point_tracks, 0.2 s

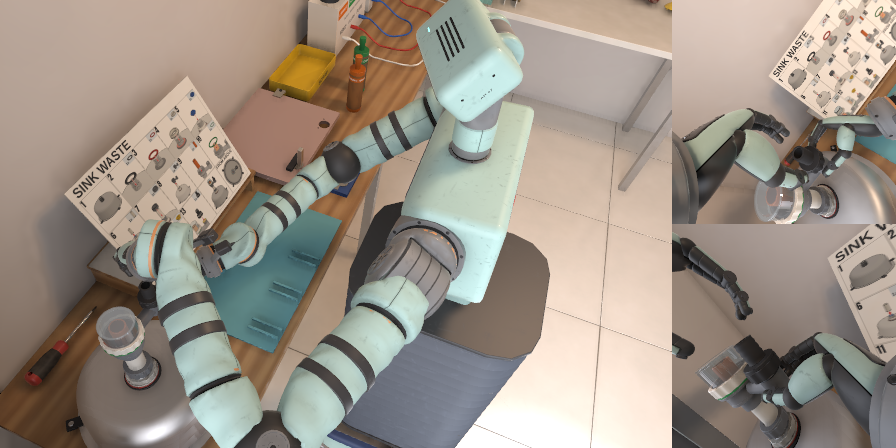R -338 143 935, -37 79 -49, -93 -32 18, 24, tips 13 13 105, 18 49 106, 3 50 106. L -317 90 860, -9 62 78, 83 47 -28, 51, tips 12 -7 104, 20 -71 106, 6 -71 105. Base. Camera 1839, 6 -63 -77
0: (182.9, 247.8, 0.994)
1: (159.6, 305.8, 0.931)
2: (138.8, 297.5, 0.939)
3: (0.013, 0.013, 0.105)
4: (0.018, 0.049, 0.106)
5: (0.003, 0.050, 0.106)
10: (129.2, 233.6, 0.766)
11: (161.1, 288.0, 0.849)
12: (129.9, 266.6, 0.870)
13: (0.012, -0.007, 0.104)
14: (0.020, -0.071, 0.106)
15: (0.006, -0.071, 0.105)
base: (0.000, 0.000, 0.000)

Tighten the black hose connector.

0: (183.1, 247.5, 0.995)
1: (159.7, 305.5, 0.932)
2: (138.4, 296.9, 0.940)
3: (0.013, 0.012, 0.105)
4: (0.018, 0.051, 0.106)
5: (0.004, 0.051, 0.106)
10: (152.0, 237.9, 0.751)
11: (176.1, 291.2, 0.838)
12: (143.6, 267.3, 0.853)
13: (0.013, -0.007, 0.104)
14: (0.021, -0.072, 0.106)
